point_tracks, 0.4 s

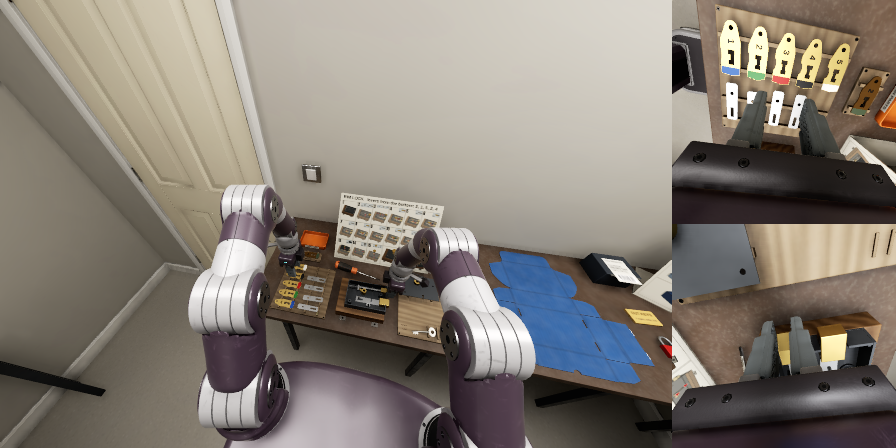R 211 263 866, -5 70 71, -20 69 -70, 17. L -158 169 846, 0 71 70, 20 -69 70, 38. Base. Camera 1748, 0 -71 -70
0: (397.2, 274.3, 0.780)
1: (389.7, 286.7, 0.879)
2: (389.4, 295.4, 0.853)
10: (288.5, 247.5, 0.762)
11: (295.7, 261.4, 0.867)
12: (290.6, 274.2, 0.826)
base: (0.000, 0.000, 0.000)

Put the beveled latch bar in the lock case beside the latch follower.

0: (397.3, 274.3, 0.781)
1: (389.8, 285.1, 0.884)
2: (389.5, 297.3, 0.848)
